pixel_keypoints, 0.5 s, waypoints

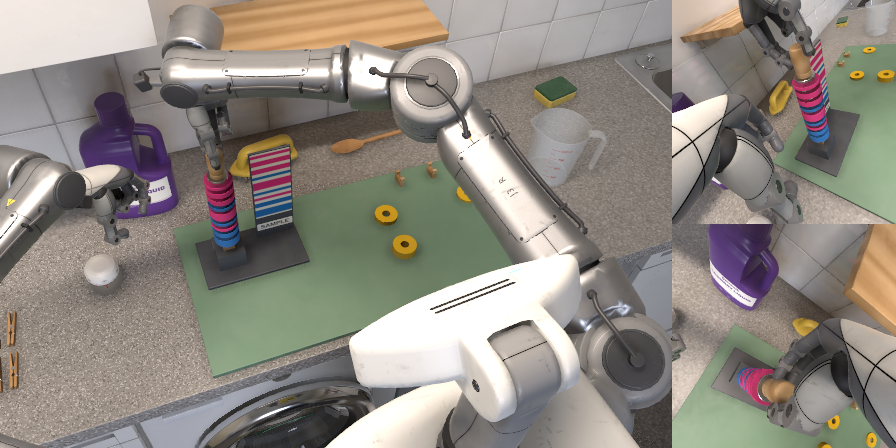R -207 -113 1064, 15 90 41, -21 -38 90, 26, tips 15 29 134, 26 70 135, 7 73 135, -11 46 60. L -332 -1 1039, 22 69 69, -33 72 -61, 23, tips 15 -23 122, 17 -78 124, 7 -48 80, -11 -44 71. Camera 1054, 3 -64 -77

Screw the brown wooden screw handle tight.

R347304492383405500371397499t500499500i500501500m500502500r500500500 L265417500294510501305486499t500500500i500500500m500500500r500500500
